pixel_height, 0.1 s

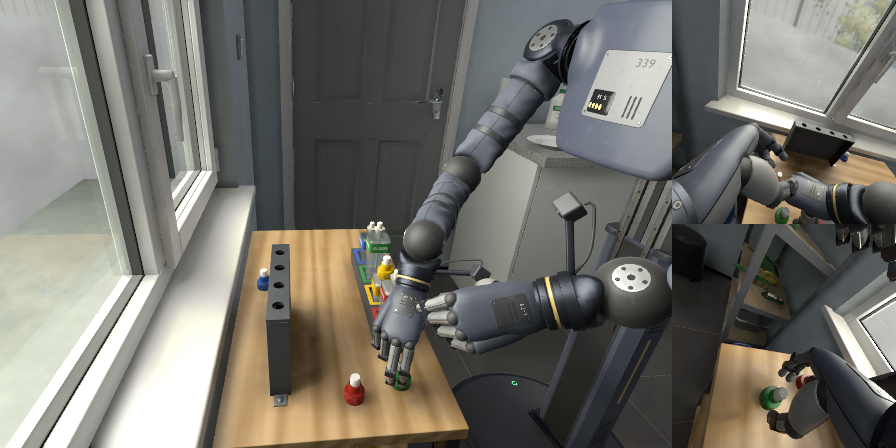R 134 512 495, -1 100 0, -42 0 -91, 49, tips 15 15 124, 24 79 125, 7 79 125, -10 40 66, -21 39 59. L 147 328 434, -36 57 74, 90 0 44, 16, tips 15 -25 124, 15 -69 125, 6 -43 74, -10 -40 66, -22 -39 60. Camera 556, 2 44 90, 100 -3 0

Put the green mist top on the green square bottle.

R401375022500500500501t500500500i500500500m500500500r500500500l500500500 L433301228500500500499t500500500i500501500m500500500r500500500l501500499
